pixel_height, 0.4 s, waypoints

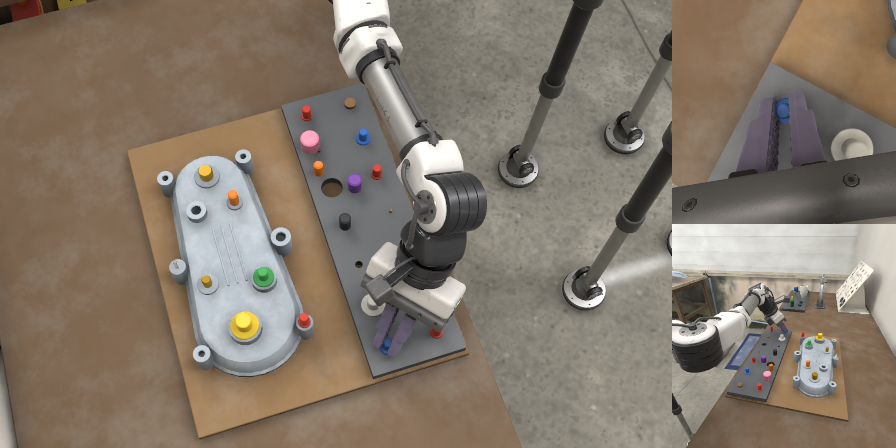R 51 1092 339, -28 85 -44, -84 0 54, 10. Base. Camera 1134, -1 91 42, 100 1 0

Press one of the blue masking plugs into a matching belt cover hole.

R388337053500500500490 B500500500
